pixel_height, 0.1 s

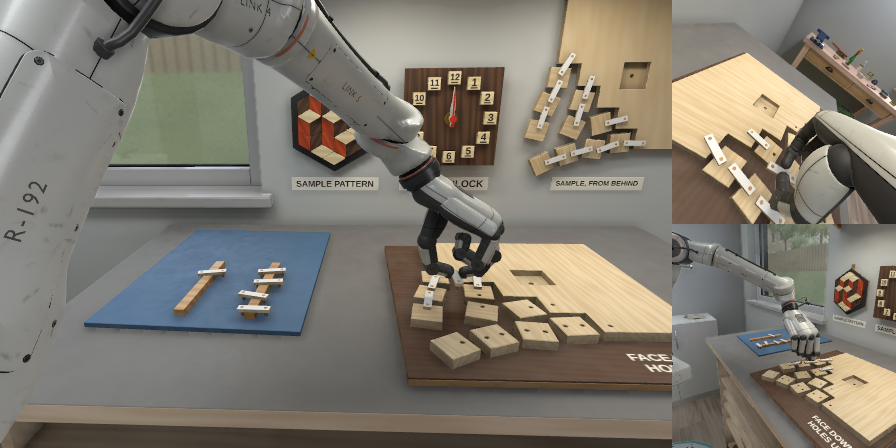R 204 321 645, -3 100 2, 100 3 -8, 0, tips 24 51 155, 26 80 157, 9 65 89, -15 61 79, -31 60 72. Base. Camera 389, 0 32 95, 100 1 0

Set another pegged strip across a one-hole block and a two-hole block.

R477284060499513499500t501507497i501494497m500500500r500500500l501500500 B500500500
